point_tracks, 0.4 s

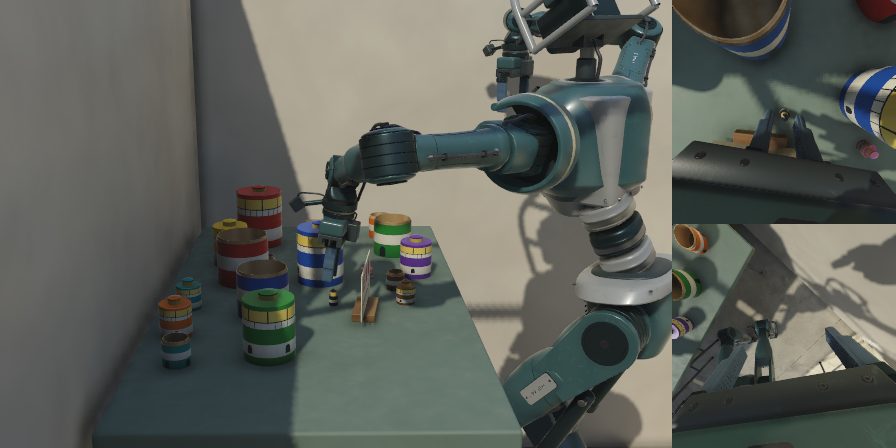R 446 -301 2081, 0 96 27, 60 -21 77, 110. L -12 97 1646, -14 95 29, 21 -26 94, 28. Base. Camera 602, 0 -96 -27
0: (514.0, 55.7, 2.049)
1: (499.9, 106.8, 2.031)
2: (522.5, 101.5, 2.131)
10: (337.2, 214.6, 1.611)
11: (331.5, 267.9, 1.669)
12: (326.3, 275.4, 1.624)
base: (0.000, 0.000, 0.000)

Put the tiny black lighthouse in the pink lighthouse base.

0: (514.0, 55.7, 2.049)
1: (499.9, 106.8, 2.031)
2: (522.5, 101.4, 2.131)
10: (337.8, 227.5, 1.622)
11: (332.2, 280.1, 1.679)
12: (327.1, 287.8, 1.634)
